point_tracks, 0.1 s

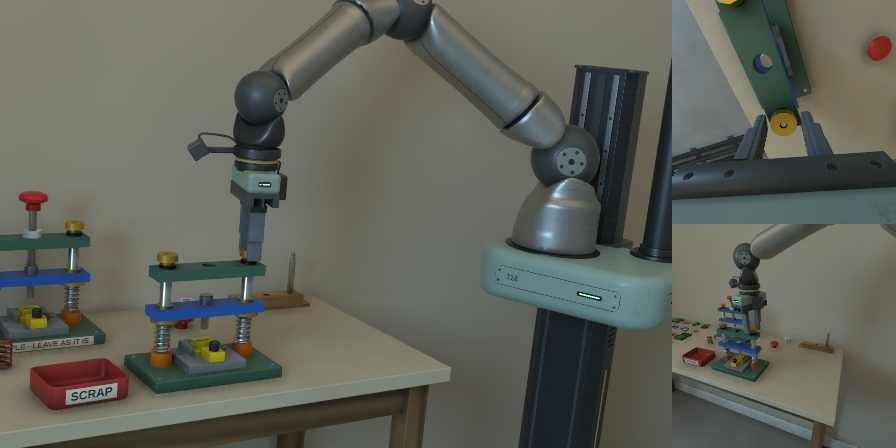R -127 37 1433, -9 98 20, -32 -21 92, 39. Base. Camera 1304, 9 -98 -19
0: (255.0, 167.7, 1.409)
1: (253.7, 252.7, 1.406)
2: (244.4, 243.2, 1.460)
base: (0.000, 0.000, 0.000)

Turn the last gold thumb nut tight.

0: (254.2, 168.0, 1.410)
1: (253.5, 253.0, 1.406)
2: (244.0, 243.6, 1.460)
